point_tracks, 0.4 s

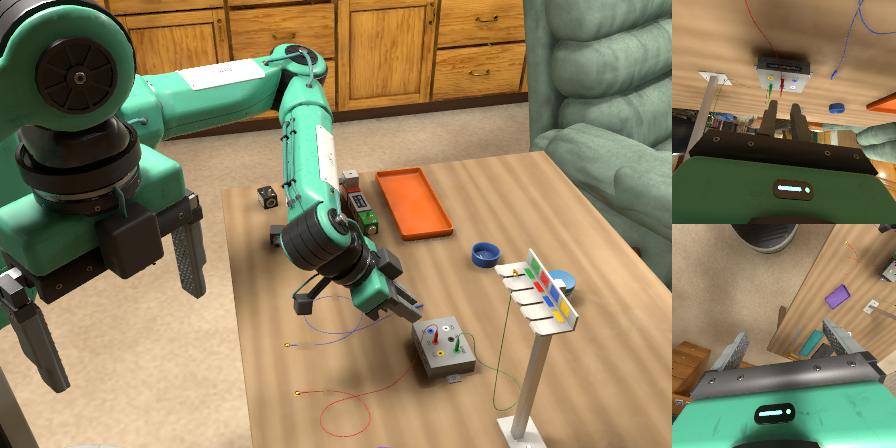R -153 72 476, 0 79 61, 65 -46 60, 110. L 110 124 970, 66 52 55, -15 -63 77, 20. Camera 797, -1 -79 -61
0: (88.6, 185.8, 0.403)
1: (45.5, 375.1, 0.437)
2: (195.8, 276.0, 0.515)
10: (357.5, 267.9, 0.904)
11: (405.7, 296.7, 0.985)
12: (412.0, 316.1, 0.955)

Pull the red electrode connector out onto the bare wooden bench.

0: (88.0, 186.5, 0.403)
1: (45.1, 375.8, 0.437)
2: (195.5, 276.4, 0.515)
10: (357.0, 293.7, 0.913)
11: (406.6, 315.7, 0.996)
12: (415.0, 334.8, 0.965)
